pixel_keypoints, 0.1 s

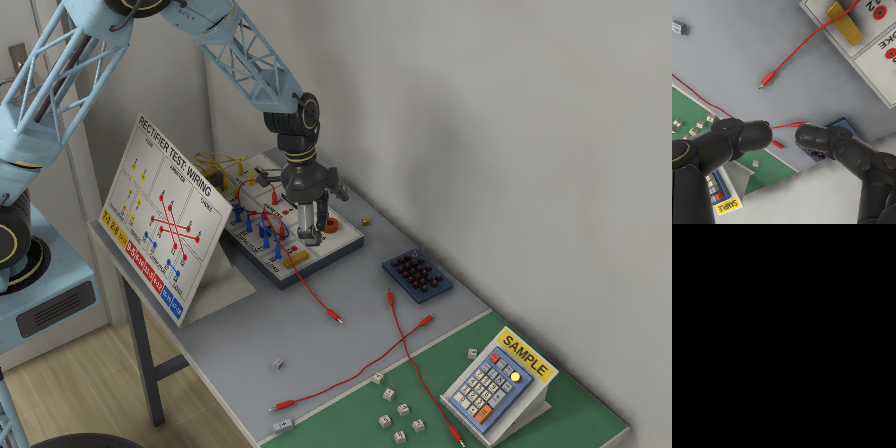R -34 20 1768, 18 83 53, 21 -56 80, 19, tips 0 -22 158, 30 125 157, 0 20 160, -30 125 157. Base. Camera 1358, 1 -76 -65

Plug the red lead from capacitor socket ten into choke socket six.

R473461502482544500491525501t500499500i500500500m500501500r500500499 B500500500
